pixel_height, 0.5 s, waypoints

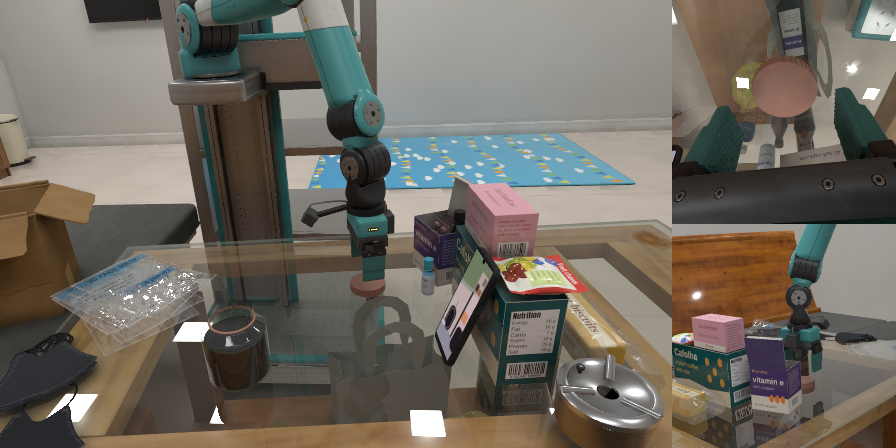R 38 418 748, 0 100 0, -19 0 98, 82. Camera 477, -2 41 91, 100 5 0

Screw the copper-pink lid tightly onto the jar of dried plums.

R367280016
